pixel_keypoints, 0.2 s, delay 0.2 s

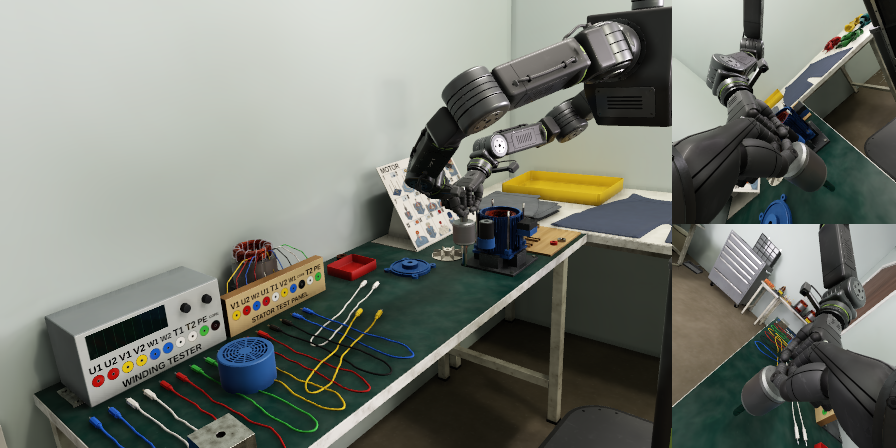R 338 -24 1402, -9 99 12, -68 3 -73, 0, tips 29 55 86, 18 35 53, 5 33 54, -8 31 49, -19 32 45. L 307 -13 1370, 24 86 45, -64 48 -60, 0, tips 29 -54 86, 17 -35 54, 5 -34 53, -9 -32 50, -18 -31 46. Base. Camera 627, -8 -95 -29

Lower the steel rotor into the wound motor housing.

R635400490631470491627471491t501501500i500503505m499503503r500500501l500500500 L617410499621478498625473498t500500500i500498504m499498505r500500500l500500500 B500500500
